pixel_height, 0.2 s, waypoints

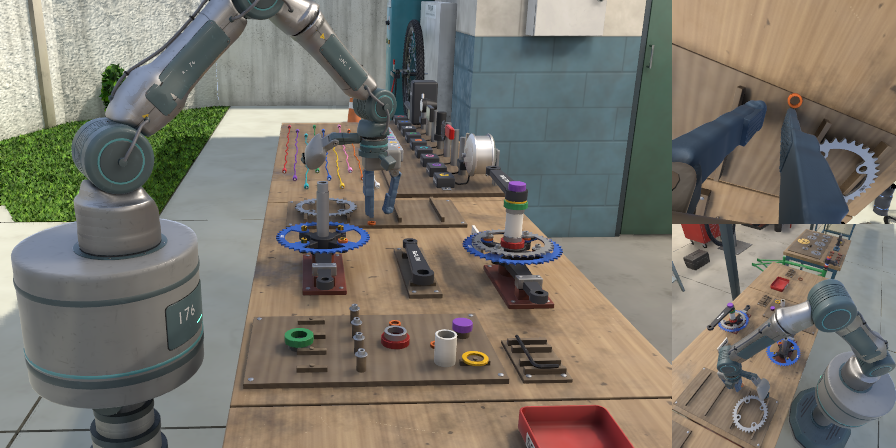R 87 489 1570, 1 100 1, -99 1 -13, 24. Base. Camera 513, 0 32 95, 100 0 0

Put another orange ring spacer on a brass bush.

R370211027507420502503 B500500500
